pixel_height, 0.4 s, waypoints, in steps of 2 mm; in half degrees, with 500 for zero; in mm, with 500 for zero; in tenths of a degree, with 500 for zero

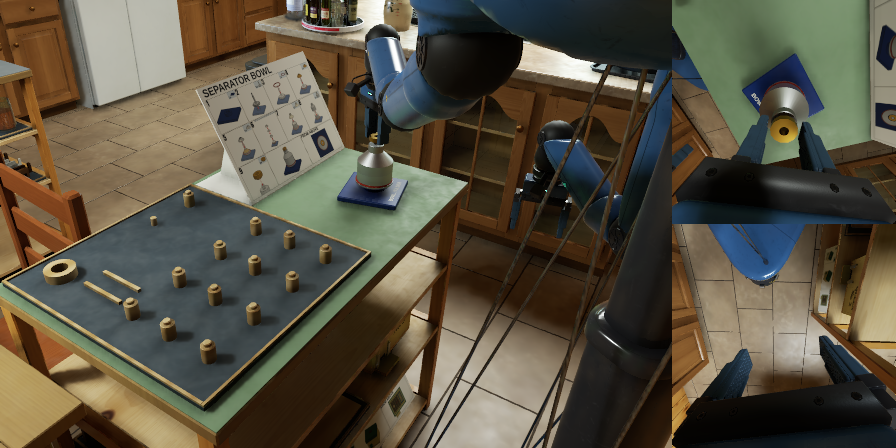R 486 700 1135, 0 100 -2, -93 1 37, 94. L 109 539 1283, 0 100 -1, -49 1 87, 44. Base. Camera 1579, 1 53 85, 100 -2 0

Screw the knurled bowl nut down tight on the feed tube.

R536226439 L376135520500403501500 B500500500
